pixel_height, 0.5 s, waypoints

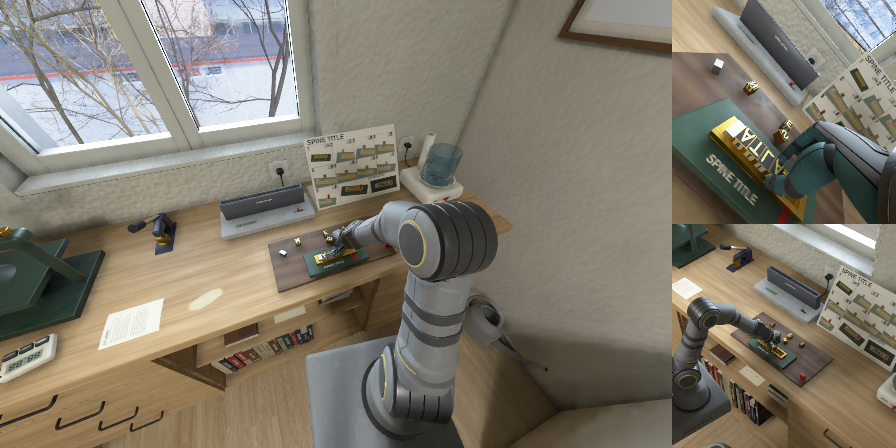R 10 625 472, 0 100 0, -36 0 93, 11, tips 13 22 105, 13 52 106, 6 38 52. Camera 683, 0 72 69, 100 0 0

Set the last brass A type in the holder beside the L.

R337245077500505500507t500494500i500507500m500500501
